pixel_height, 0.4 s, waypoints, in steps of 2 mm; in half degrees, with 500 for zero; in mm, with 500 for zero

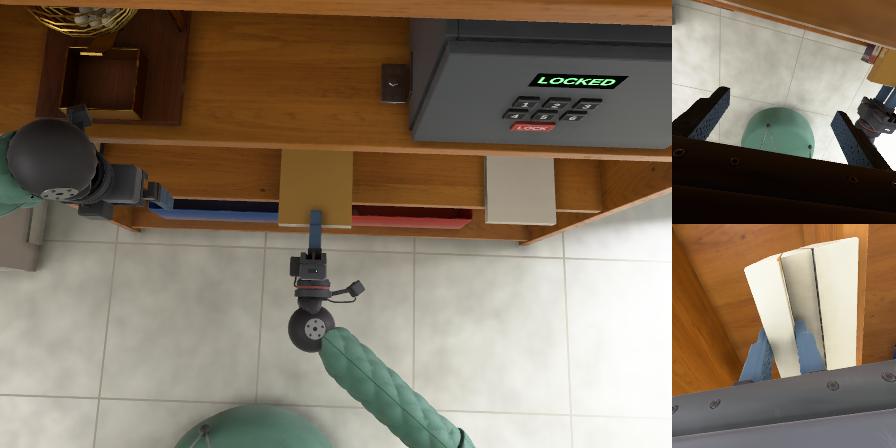R -37 973 186, 3 0 100, 0 100 0, 24. L -314 759 171, 0 100 0, 100 0 -3, 110. Camera 1550, 0 98 18, 100 0 0

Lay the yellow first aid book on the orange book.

R315218287500500500516 L127200395
